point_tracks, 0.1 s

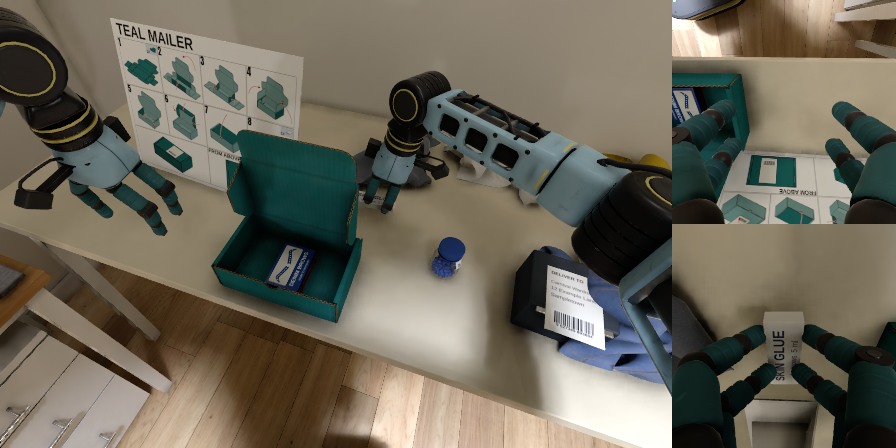R 86 -53 657, -16 58 80, -34 73 -60, 25, tips 18 -20 130, 19 20 130, -19 14 129, -19 -15 129. L -281 -21 474, 3 58 82, -94 -25 21, 76, tips 18 46 131, 19 -46 131, -19 -46 131, -19 46 131. Base. Head 2 50. Camera 1307, 0 -64 -77
0: (397.3, 150.6, 0.561)
1: (381.2, 188.9, 0.670)
2: (375.3, 204.2, 0.643)
3: (0.018, -0.020, 0.130)
4: (0.019, 0.020, 0.130)
5: (-0.019, 0.014, 0.129)
6: (-0.019, -0.015, 0.129)
10: (83.9, 143.1, 0.376)
11: (111.4, 200.1, 0.484)
12: (166.3, 216.6, 0.463)
13: (0.018, 0.046, 0.131)
14: (0.019, -0.046, 0.131)
15: (-0.019, -0.046, 0.131)
16: (-0.019, 0.046, 0.131)
base: (0.000, 0.000, 0.000)
head: (0.036, 0.871)

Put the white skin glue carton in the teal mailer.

0: (428.2, 141.0, 0.507)
1: (406.4, 186.7, 0.612)
2: (400.2, 196.9, 0.595)
3: (0.018, -0.012, 0.128)
4: (0.019, 0.005, 0.125)
5: (-0.019, 0.006, 0.126)
6: (-0.019, -0.007, 0.126)
10: (84.0, 143.2, 0.375)
11: (111.2, 200.1, 0.484)
12: (166.6, 216.8, 0.463)
15: (-0.019, -0.047, 0.131)
